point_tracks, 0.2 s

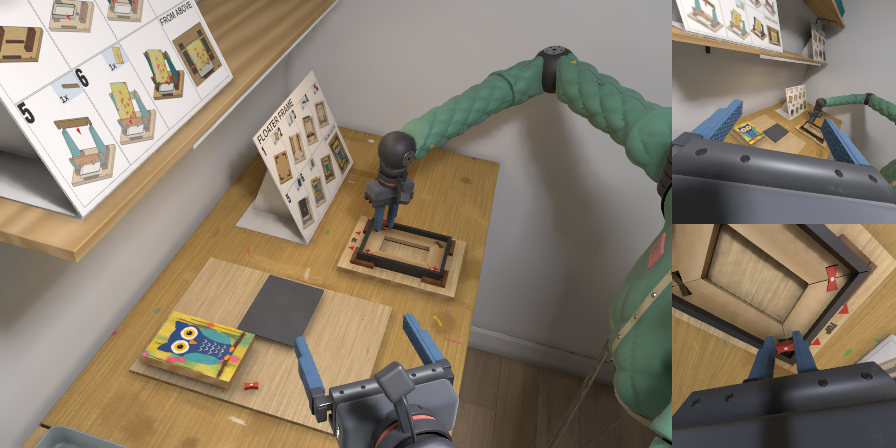R 119 -2 1608, -10 80 59, -87 22 -43, 25. L 23 120 680, -31 -54 78, 95 -16 26, 110. Base. Camera 1008, 10 -80 -60
0: (390.2, 181.6, 1.536)
1: (390.7, 220.2, 1.617)
2: (375.4, 224.1, 1.598)
10: (401.6, 428.2, 0.586)
11: (414.2, 325.6, 0.697)
12: (297.1, 351.1, 0.663)
base: (0.000, 0.000, 0.000)

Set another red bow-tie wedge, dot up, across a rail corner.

0: (389.3, 184.4, 1.542)
1: (385.6, 223.8, 1.618)
2: (378.8, 225.5, 1.609)
10: (401.3, 428.1, 0.586)
11: (414.0, 325.4, 0.697)
12: (296.9, 351.0, 0.663)
